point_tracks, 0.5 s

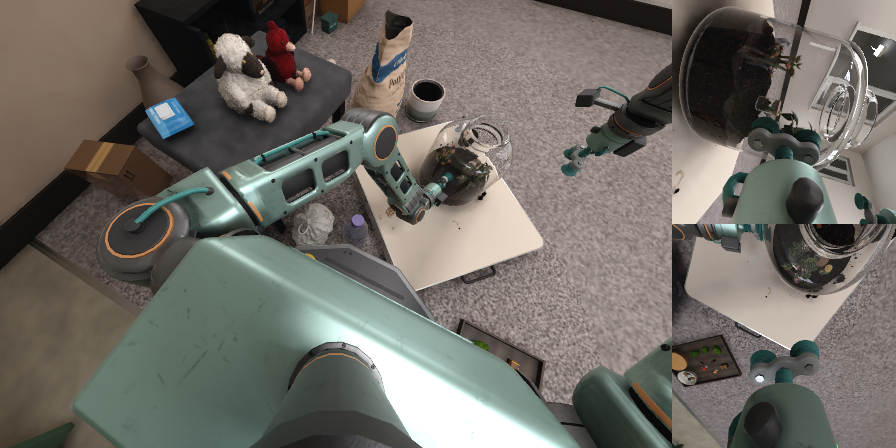R 536 -141 513, 0 37 93, 45 -83 33, 40. L 368 -148 757, 74 -57 37, 9 -45 -89, 40. Camera 860, 0 -36 -93
0: (634.0, 119.9, 0.402)
1: (567.3, 171.3, 0.503)
2: (570.2, 151.9, 0.523)
10: (422.8, 197.9, 0.713)
11: (448.7, 173.4, 0.730)
12: (439.3, 184.5, 0.784)

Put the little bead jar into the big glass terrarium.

0: (633.8, 119.9, 0.402)
1: (567.2, 171.4, 0.504)
2: (570.1, 152.0, 0.523)
10: (419.7, 200.5, 0.701)
11: (446.0, 175.6, 0.719)
12: (436.7, 186.7, 0.772)
